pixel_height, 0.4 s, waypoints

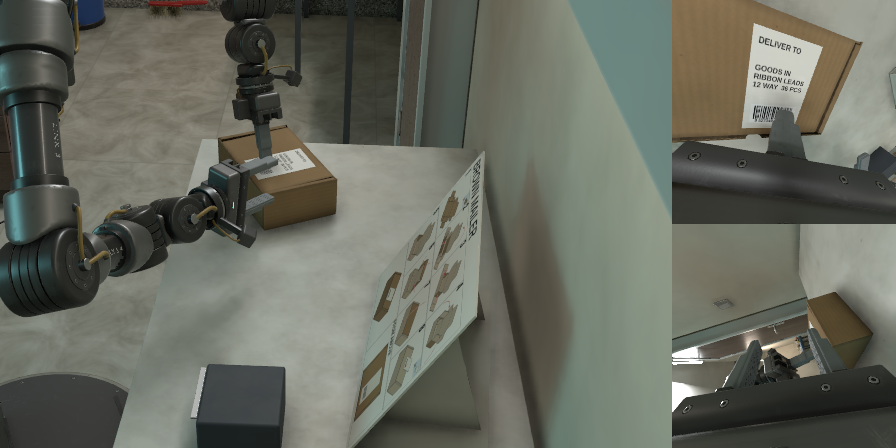R -91 855 1454, 63 10 77, -10 99 -4, 60. L -104 911 1637, 15 94 -31, 40 -34 -85, 0. Base. Camera 1010, 2 54 84, 100 -3 0

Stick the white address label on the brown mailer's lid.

R266180155500500500500 L259163087 B500500500
